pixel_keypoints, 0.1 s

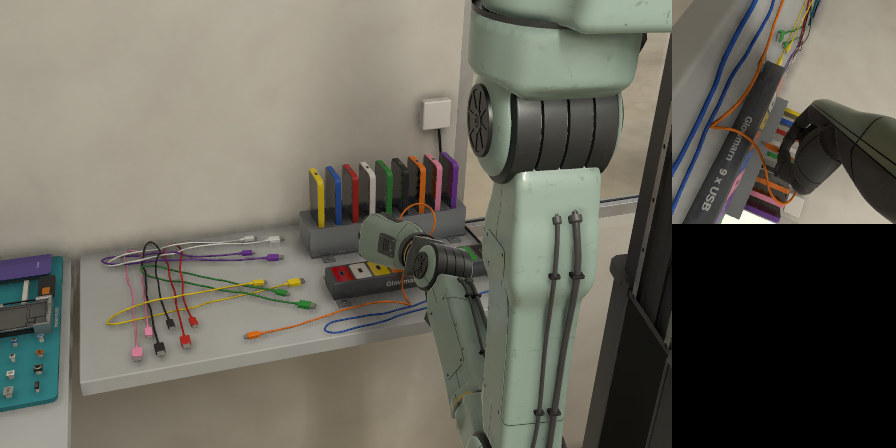R 112 25 1385, 32 -17 93, -94 -18 29, 0, tips 23 48 130, 25 63 131, 8 54 75, -14 52 67. Camera 1612, -1 -88 -47

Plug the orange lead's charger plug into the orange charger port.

R548544498565520500555518499t502516490i503484489m500500500r500500500
